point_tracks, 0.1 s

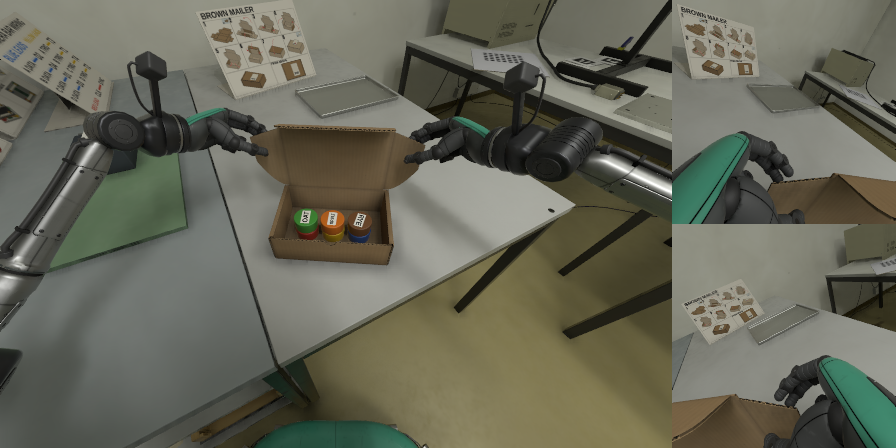R 147 -141 477, -79 19 58, 28 -74 61, 34, tips 15 22 124, 24 71 125, 6 72 125, -10 40 66, -21 39 60. L -147 -160 492, 82 28 50, 13 76 -64, 35, tips 15 -22 124, 24 -71 125, 6 -72 125, -10 -40 66, -22 -39 60. Base. Head 0 34. Camera 1173, 0 -65 -76
0: (482.4, 123.0, 0.407)
1: (410.2, 157.8, 0.460)
2: (412.7, 141.9, 0.493)
3: (0.015, 0.022, 0.124)
4: (0.024, 0.071, 0.125)
5: (0.006, 0.072, 0.125)
6: (-0.010, 0.040, 0.066)
7: (-0.021, 0.039, 0.060)
10: (194.2, 111.9, 0.432)
11: (260.1, 150.2, 0.475)
12: (261.7, 135.0, 0.510)
13: (0.015, -0.022, 0.124)
14: (0.024, -0.071, 0.125)
15: (0.006, -0.072, 0.125)
16: (-0.010, -0.040, 0.066)
17: (-0.022, -0.039, 0.060)
base: (0.000, 0.000, 0.000)
head: (-0.002, 0.601)

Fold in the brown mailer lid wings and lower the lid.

0: (482.5, 122.9, 0.406)
1: (410.4, 157.0, 0.461)
2: (412.6, 142.4, 0.492)
3: (0.015, 0.025, 0.124)
4: (0.024, 0.068, 0.125)
5: (0.006, 0.068, 0.125)
6: (-0.010, 0.040, 0.065)
7: (-0.021, 0.039, 0.059)
10: (194.1, 111.9, 0.432)
11: (260.1, 149.3, 0.477)
12: (261.5, 135.7, 0.508)
13: (0.015, -0.027, 0.124)
14: (0.024, -0.068, 0.125)
15: (0.006, -0.068, 0.125)
17: (-0.021, -0.039, 0.060)
